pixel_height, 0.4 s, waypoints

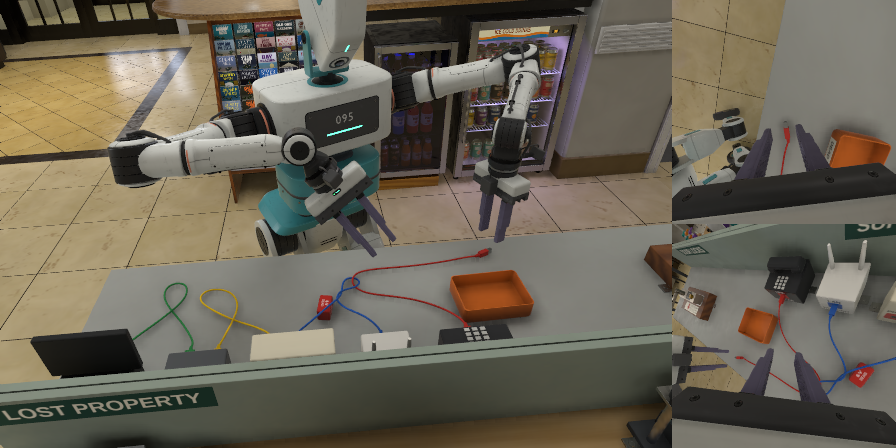R 63 592 749, 58 81 -11, -80 53 -29, 39. L 347 695 909, 0 100 0, 44 0 -90, 44. Base. Camera 762, -3 59 81, 100 5 0

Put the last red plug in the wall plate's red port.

R379242169 L488249012500500500488 B500500500
